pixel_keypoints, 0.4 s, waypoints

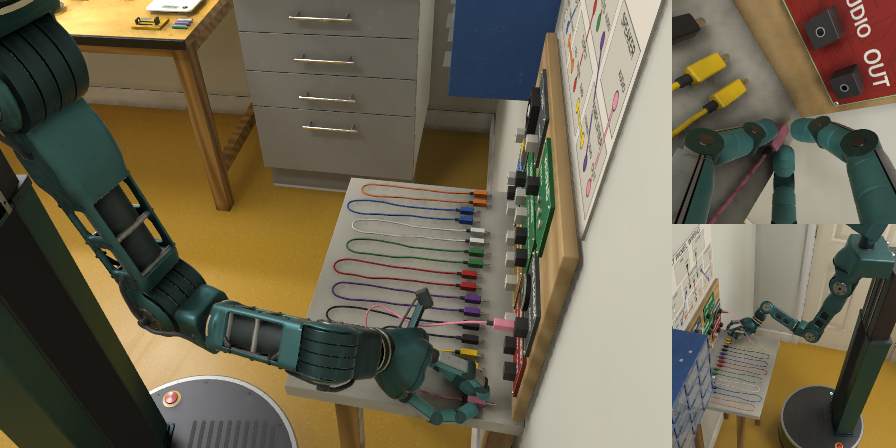R 187 236 786, 86 47 20, 4 32 -95, 15, tips 0 -16 153, 13 8 153, -14 8 152. Camera 746, -6 -72 -69

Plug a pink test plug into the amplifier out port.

R560701504631749497634764512t500506498i493496497m507496497
